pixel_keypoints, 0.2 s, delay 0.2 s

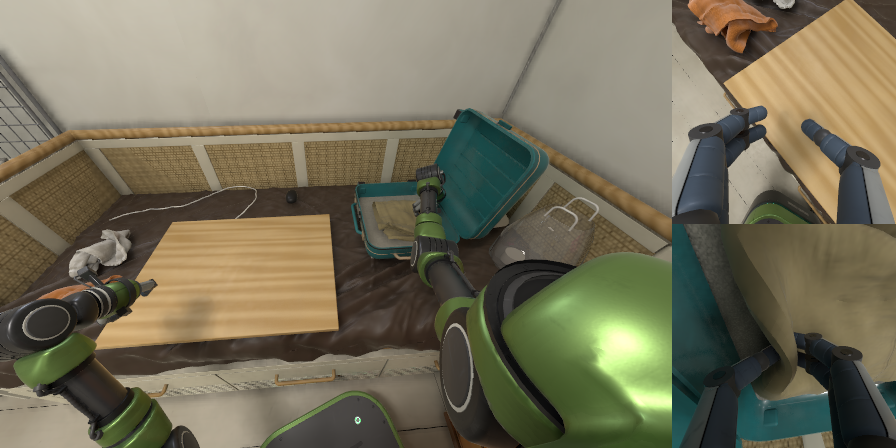R 378 -47 995, -11 56 82, -99 1 -13, 3, tips 0 -9 141, 12 11 145, -12 11 145. L -507 191 557, -44 33 84, 65 -53 55, 38, tips 0 28 145, 12 -27 147, -12 -27 146. Base. Head -24 44. Camera 725, 0 -72 -70

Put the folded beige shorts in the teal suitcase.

R595459509584486508582486509t500520489i500483492m500481491 L278609500308603496285624504t500500500i500501500m500500500 B500500500
